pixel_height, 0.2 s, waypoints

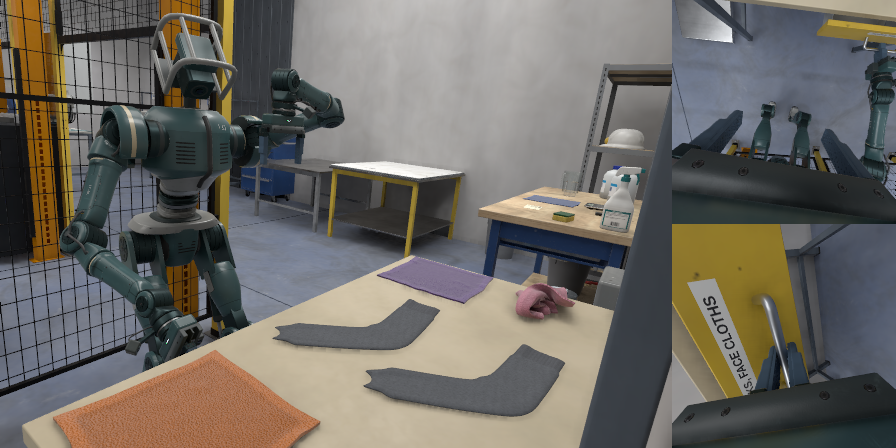R -225 527 764, 70 49 -52, -39 87 29, 12. L -142 117 1182, 0 100 0, -70 0 -71, 110. Base. Camera 568, 2 24 97, 100 -8 0

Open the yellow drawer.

R198373039500500500489 L280159451 B500500500
